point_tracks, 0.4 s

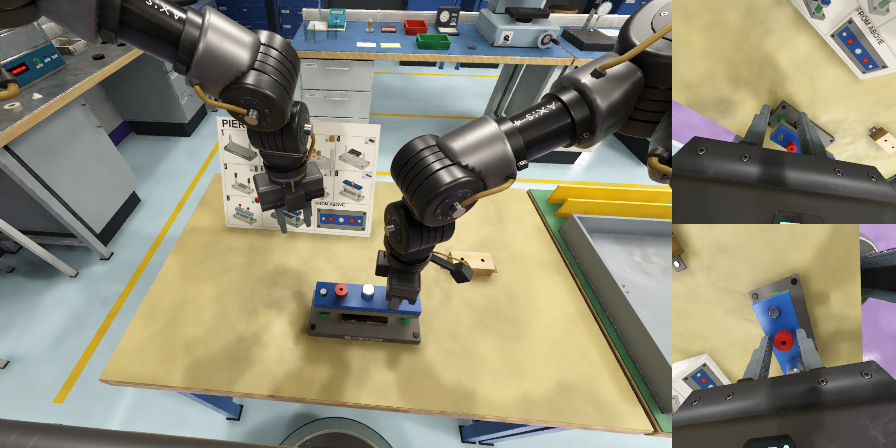R 113 134 545, 1 65 76, -18 75 -64, 35. L -81 -2 559, 0 66 75, 94 -26 23, 38. Base. Camera 630, 0 -66 -75
0: (405.0, 257.3, 0.454)
1: (394.4, 279.7, 0.563)
2: (393.0, 305.3, 0.528)
10: (286.7, 174.1, 0.468)
11: (308.3, 218.2, 0.565)
12: (280.0, 225.8, 0.552)
base: (0.000, 0.000, 0.000)

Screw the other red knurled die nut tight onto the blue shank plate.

0: (405.2, 256.7, 0.454)
1: (382.1, 283.2, 0.557)
2: (405.6, 300.7, 0.533)
10: (286.8, 174.1, 0.468)
11: (308.4, 218.1, 0.565)
12: (280.1, 225.8, 0.552)
